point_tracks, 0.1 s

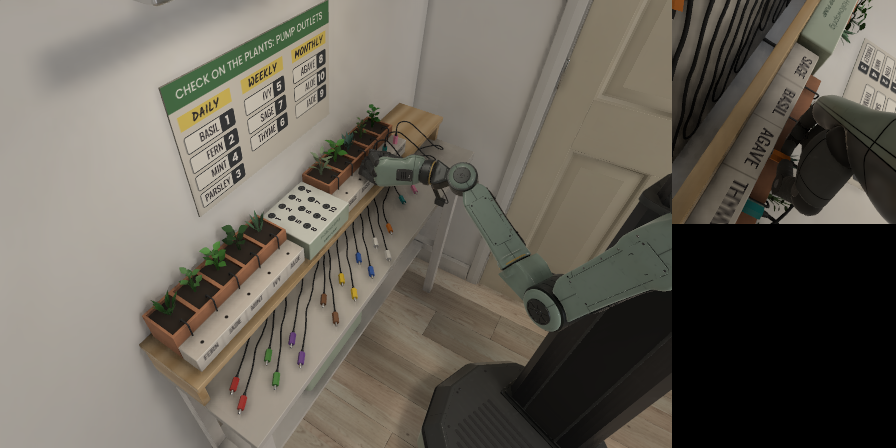R 96 -180 1183, -44 -54 72, -90 29 -33, 0, tips 21 42 128, 24 67 131, 8 54 76, -13 52 67. Base. Camera 884, 0 -70 -72
0: (393.7, 177.6, 1.097)
1: (373.3, 156.2, 1.186)
2: (367.0, 158.0, 1.179)
3: (0.021, 0.042, 0.128)
4: (0.024, 0.067, 0.131)
5: (0.008, 0.054, 0.076)
6: (-0.013, 0.052, 0.067)
base: (0.000, 0.000, 0.000)

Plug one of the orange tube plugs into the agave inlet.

0: (393.4, 180.6, 1.104)
1: (373.1, 159.4, 1.194)
2: (366.7, 161.3, 1.188)
3: (0.025, 0.058, 0.120)
4: (0.028, 0.050, 0.119)
5: (0.008, 0.053, 0.076)
